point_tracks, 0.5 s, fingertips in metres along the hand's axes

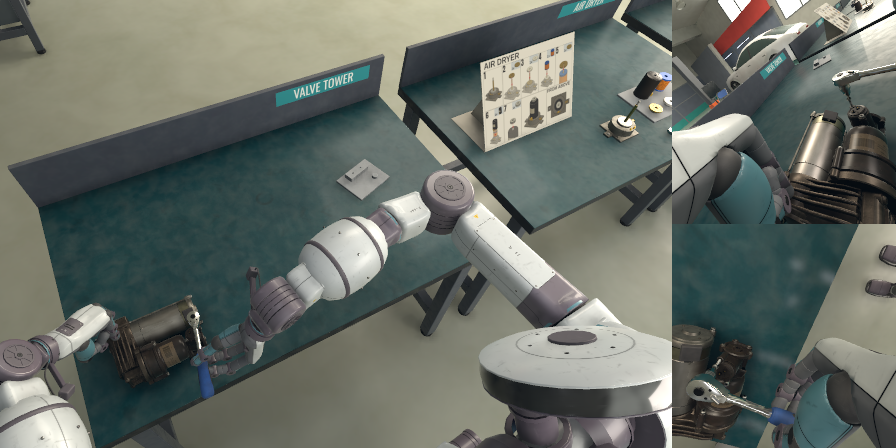R -285 297 1003, -91 41 4, 29 58 76, 14, tips 19 41 152, 34 72 153, 9 77 154. L -515 259 1061, 1 42 91, -35 85 -39, 0, tips 30 -55 100, 25 -63 154, 8 -54 93. Base. Camera 1134, 5 -58 -81
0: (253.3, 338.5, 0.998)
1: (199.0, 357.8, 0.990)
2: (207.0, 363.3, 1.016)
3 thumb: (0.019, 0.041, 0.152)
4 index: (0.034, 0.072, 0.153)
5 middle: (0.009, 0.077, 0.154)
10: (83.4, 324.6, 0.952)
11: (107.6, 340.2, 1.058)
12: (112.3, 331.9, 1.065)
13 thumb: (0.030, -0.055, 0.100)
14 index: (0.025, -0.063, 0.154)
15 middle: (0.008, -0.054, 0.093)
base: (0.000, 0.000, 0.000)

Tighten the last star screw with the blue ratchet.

0: (251.2, 337.8, 0.998)
1: (198.8, 358.5, 0.996)
2: (203.5, 361.4, 1.011)
3 thumb: (0.022, 0.046, 0.151)
4 index: (0.033, 0.071, 0.153)
5 middle: (0.009, 0.072, 0.152)
10: (87.1, 327.1, 0.971)
11: (109.9, 343.4, 1.075)
12: (114.6, 335.2, 1.083)
13 thumb: (0.030, -0.054, 0.100)
14 index: (0.024, -0.069, 0.155)
